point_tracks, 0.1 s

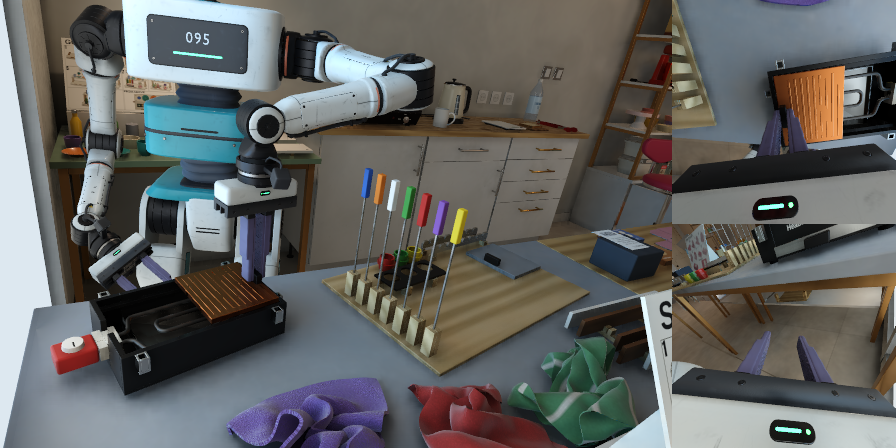R -371 166 967, 79 59 -17, -58 62 -53, 50. L -144 82 767, -11 92 38, -76 17 -63, 11. Base. Camera 1241, 11 -92 -38
0: (128.0, 265.1, 0.988)
1: (178.7, 287.3, 0.986)
2: (153.8, 309.9, 0.949)
10: (255.5, 205.8, 0.722)
11: (244.6, 272.1, 0.757)
12: (260.4, 267.9, 0.777)
base: (0.000, 0.000, 0.000)

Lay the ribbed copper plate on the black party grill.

0: (128.0, 265.1, 0.987)
1: (178.8, 287.4, 0.986)
2: (153.8, 309.9, 0.949)
10: (255.7, 207.8, 0.724)
11: (247.5, 273.3, 0.763)
12: (257.5, 270.6, 0.775)
